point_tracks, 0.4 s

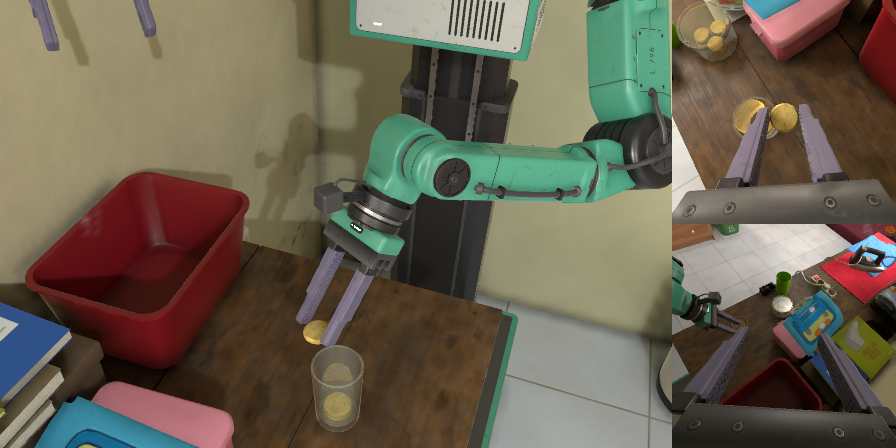R -229 -189 622, 33 93 -15, -89 26 -37, 80. L -21 118 752, -44 87 22, -66 -48 58, 34. Camera 695, -1 -78 -63
0: (66.1, -78.5, 0.640)
1: (150.6, 20.7, 0.641)
2: (44.4, 35.5, 0.604)
10: (363.2, 234.4, 0.726)
11: (302.9, 310.4, 0.768)
12: (332.6, 336.6, 0.736)

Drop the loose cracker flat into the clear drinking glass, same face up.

0: (66.4, -78.6, 0.640)
1: (150.9, 20.8, 0.640)
2: (44.6, 35.5, 0.603)
10: (381.3, 259.0, 0.710)
11: (320.5, 338.1, 0.749)
12: (353.0, 364.1, 0.719)
